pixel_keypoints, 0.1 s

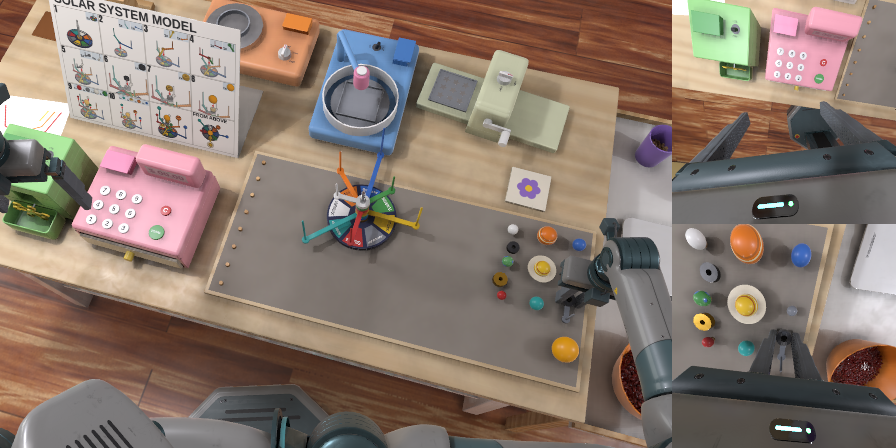R 477 153 1172, 0 37 93, 96 25 -10, 28. L -487 -36 959, 0 37 93, 100 -4 1, 128. Base. Camera 1177, -1 -37 -93

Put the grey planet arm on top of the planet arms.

R749570475719595476730598479 L171417500253464500165469500 B500500500
